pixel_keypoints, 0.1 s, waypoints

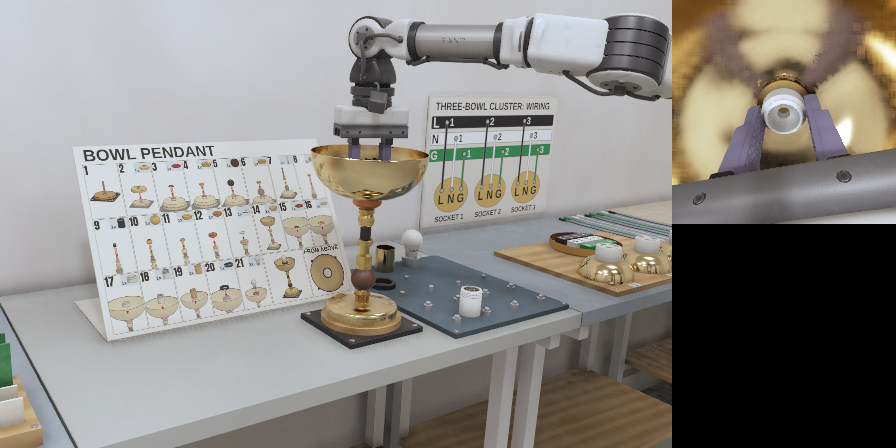R 52 -68 1090, -4 97 23, -96 3 -28, 36. Base. Camera 425, 4 -97 -23

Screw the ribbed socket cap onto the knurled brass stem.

R535324500538437494525435508 B500500500
